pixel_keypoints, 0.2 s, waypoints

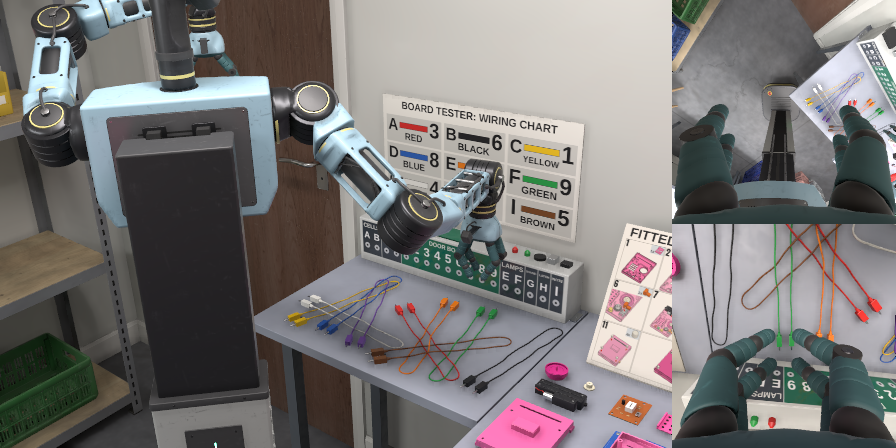R 318 101 1682, 5 91 40, -85 -17 50, 17, tips 19 -17 131, 19 16 131, -19 16 131, -19 -16 131. L -284 -303 1726, 5 91 40, 99 -9 8, 112, tips 19 66 131, 19 -66 131, -19 -66 131, -19 66 131. Base. Camera 936, -5 -91 -40

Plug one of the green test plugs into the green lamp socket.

R652507522657582522644578520t500499500i500500500m500500500r500500500 L368220500404296500346303500 B500500501
